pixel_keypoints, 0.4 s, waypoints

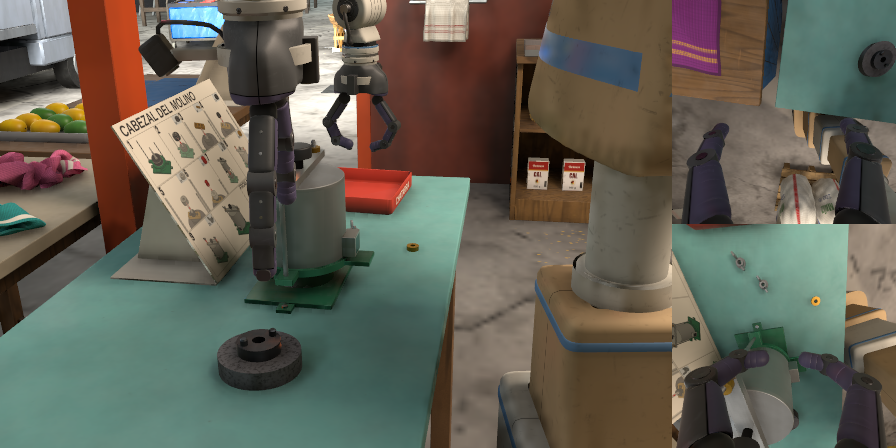R 43 -124 1255, 3 94 35, 91 12 -40, 30, tips 0 -24 130, 0 23 131. L -45 -3 555, 3 93 36, 3 -36 93, 126, tips 0 75 146, 0 -74 147. Base. Camera 522, -3 -93 -36

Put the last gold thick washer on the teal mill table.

R475220473466328478492333469t500499499i500500500 L429251499
